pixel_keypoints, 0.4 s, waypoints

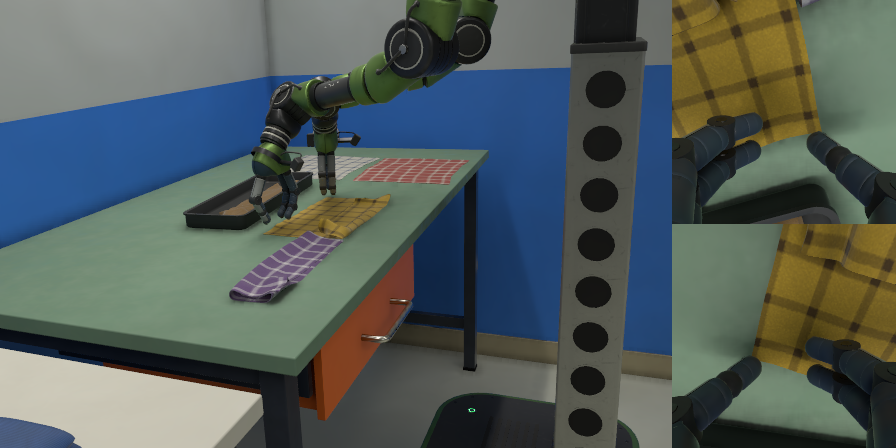R -18 -94 1620, 5 96 29, -3 29 -96, 32, tips 0 -25 145, 12 24 147, -12 24 147. L -129 -22 1393, 5 96 28, -69 24 -68, 33, tips 0 26 146, 12 -24 146, -12 -24 147. Base. Camera 1204, -5 -96 -28

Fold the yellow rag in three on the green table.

R488385499492451502490461497t500500500i500500500m500501500 L437416504433502505449494502t500500500i500499500m500500500 B500500500
